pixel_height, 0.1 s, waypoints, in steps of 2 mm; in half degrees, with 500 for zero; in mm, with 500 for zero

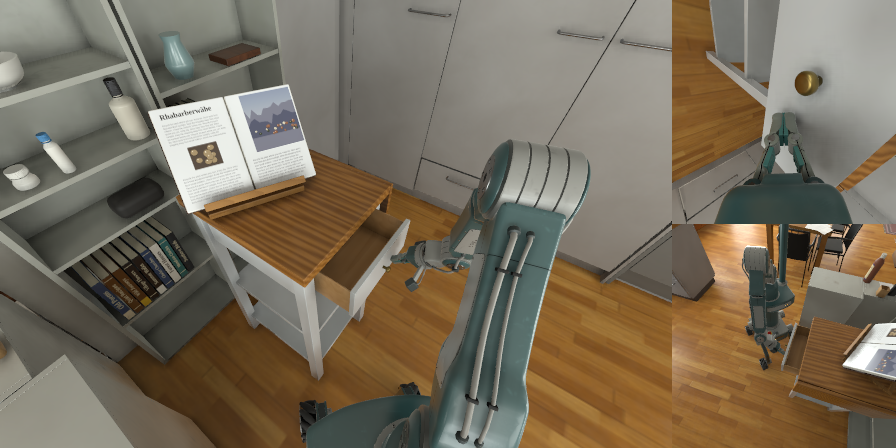R 173 697 504, -57 71 41, -71 -68 20, 0. Camera 1483, 0 73 68, 100 0 0

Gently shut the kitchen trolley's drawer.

R387254393500500501500
